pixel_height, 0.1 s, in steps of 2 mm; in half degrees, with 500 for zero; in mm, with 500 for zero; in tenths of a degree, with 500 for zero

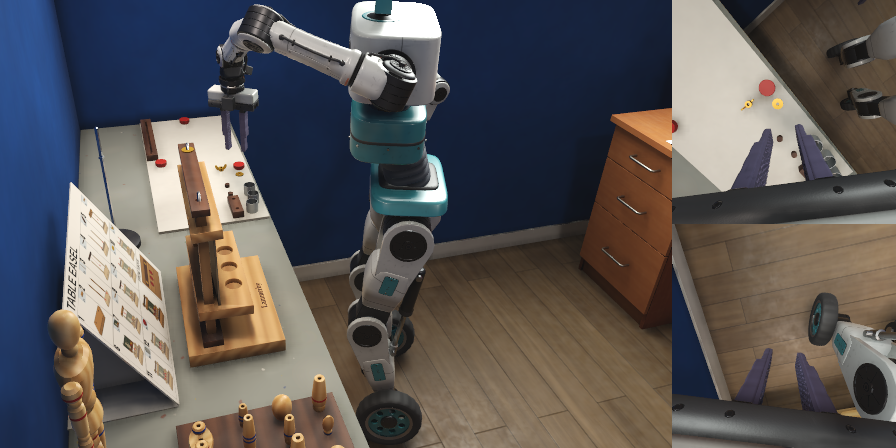R 190 1261 1943, 0 100 0, -4 0 -100, 36. L -260 808 1666, 1 100 0, 97 -1 -23, 35. Base. Camera 1728, 1 54 84, 100 -3 0

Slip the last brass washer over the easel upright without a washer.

R378229233 L237155439500498501500 B500500500
